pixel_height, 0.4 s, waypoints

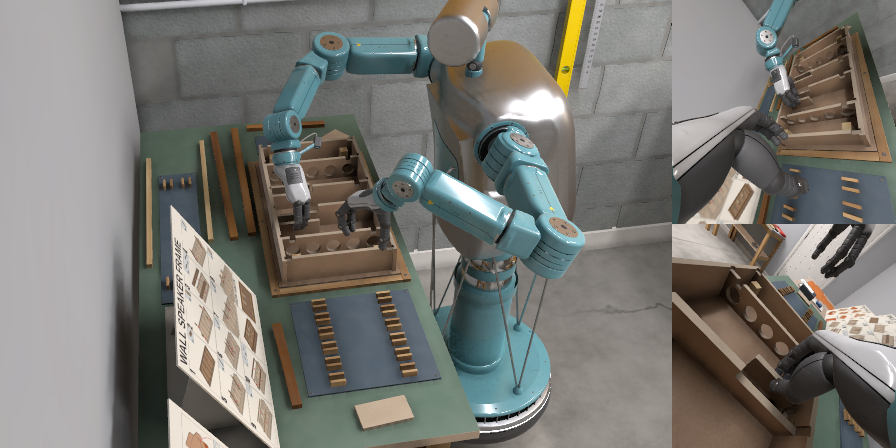R -80 1149 1502, -3 100 -3, 27 -2 -96, 2, tips 17 37 124, 22 55 125, 6 54 125. L 67 1025 1297, 0 100 0, 77 0 -64, 66, tips 15 -7 125, 21 -87 126, 4 -87 125. Base. Camera 1197, 0 61 79, 100 -1 0

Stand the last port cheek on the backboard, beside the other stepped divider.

R298225038501500500498t502533483i497478489m500488494 L365235172501500500499t500500500i500500500m500500500 B500501500
